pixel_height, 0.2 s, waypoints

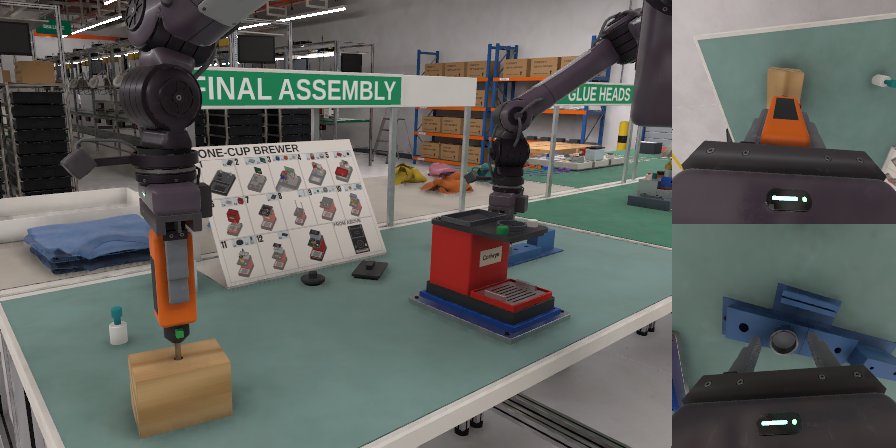R 384 327 1208, 0 100 0, 54 0 84, 68. L -183 212 591, 0 100 1, -46 0 89, 42. Base. Camera 374, 0 23 97, 100 -1 0

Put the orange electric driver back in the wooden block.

R502242047500500500464 L173284161500500500530 B500500500
